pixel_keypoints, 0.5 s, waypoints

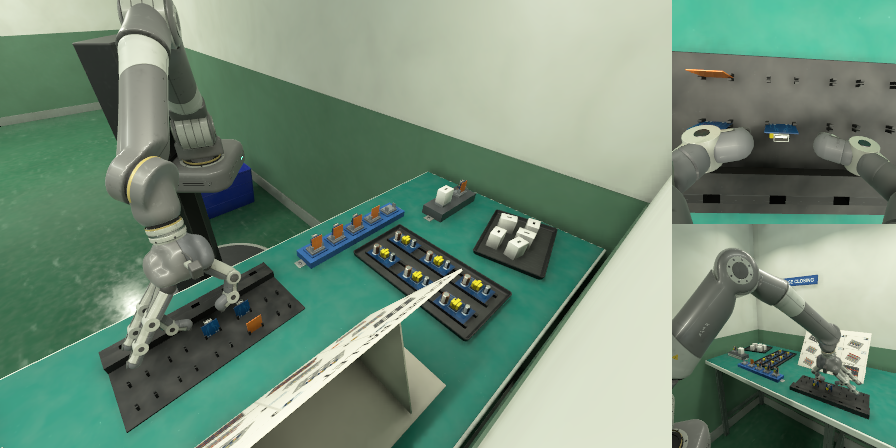R -255 183 596, 19 91 37, -74 38 -55, 47, tips 0 -36 158, 30 125 157, 0 34 160, -30 125 157. Base. Camera 564, 0 -80 -61

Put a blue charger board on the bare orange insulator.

R349569518384635508359656525t500509500i500499500m500491500 B500500500
